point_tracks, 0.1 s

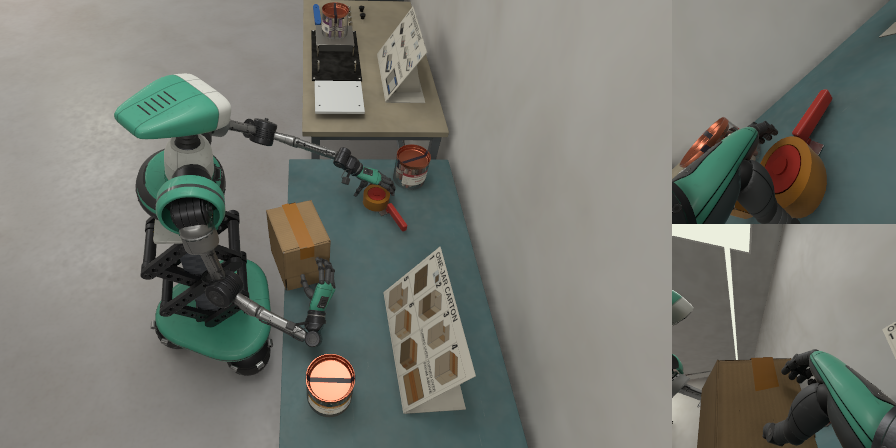R -81 149 1555, -34 -73 60, 63 -65 -43, 73, tips 15 3 124, 21 91 126, 4 91 125, -12 92 122, -27 91 109. L 155 -117 1927, 16 65 74, -98 3 18, 96, tips 15 28 113, 21 -122 113, 4 -123 115, -13 -123 111, -28 -118 92. Base. Camera 2209, 4 -64 -77
0: (322.1, 298.6, 1.483)
1: (301.8, 277.0, 1.575)
2: (318.9, 259.8, 1.535)
3: (0.015, 0.003, 0.124)
4: (0.021, 0.091, 0.126)
5: (0.004, 0.091, 0.125)
6: (-0.012, 0.092, 0.122)
7: (-0.027, 0.091, 0.109)
10: (370.3, 172.5, 1.837)
11: (359.1, 194.6, 1.937)
12: (387.7, 193.5, 1.916)
13: (0.015, 0.028, 0.113)
14: (0.021, -0.122, 0.113)
15: (0.004, -0.123, 0.115)
16: (-0.013, -0.123, 0.111)
17: (-0.028, -0.118, 0.092)
base: (0.000, 0.000, 0.000)

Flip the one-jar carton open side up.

0: (322.0, 298.6, 1.483)
1: (301.8, 277.0, 1.575)
2: (318.9, 259.8, 1.535)
6: (-0.012, 0.091, 0.122)
7: (-0.028, 0.092, 0.108)
10: (369.6, 163.5, 1.801)
11: (358.5, 187.0, 1.899)
12: (387.6, 185.5, 1.878)
13: (0.015, 0.026, 0.115)
14: (0.021, -0.121, 0.114)
15: (0.004, -0.121, 0.116)
16: (-0.013, -0.122, 0.111)
17: (-0.028, -0.119, 0.090)
